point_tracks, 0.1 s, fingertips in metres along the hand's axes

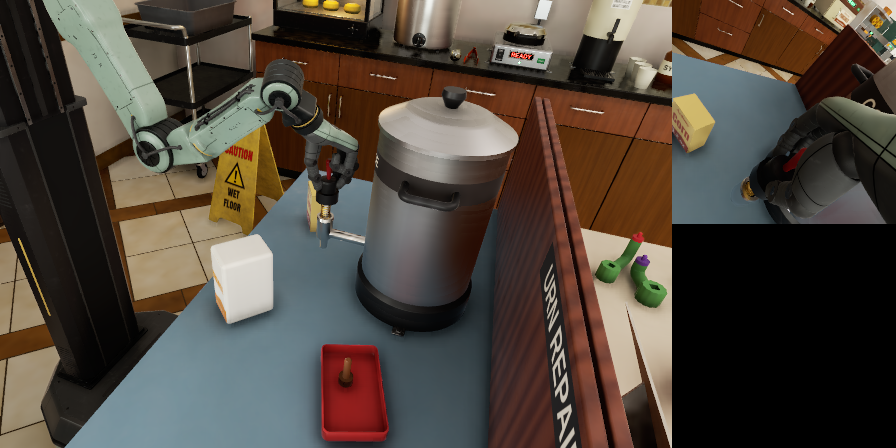R -17 -95 992, -7 82 56, 85 -24 47, 28, tips 20 32 148, 31 80 150, 7 79 150, -14 52 68. Camera 726, 7 -82 -56
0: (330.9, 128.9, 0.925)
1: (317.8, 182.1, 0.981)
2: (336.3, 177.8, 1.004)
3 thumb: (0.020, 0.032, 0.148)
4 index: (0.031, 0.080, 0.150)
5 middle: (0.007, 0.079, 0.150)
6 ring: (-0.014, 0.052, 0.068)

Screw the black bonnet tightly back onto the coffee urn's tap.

0: (330.3, 132.8, 0.929)
1: (320.5, 184.8, 0.989)
2: (333.0, 181.6, 1.005)
3 thumb: (0.022, 0.065, 0.136)
4 index: (0.028, 0.060, 0.144)
5 middle: (0.007, 0.063, 0.143)
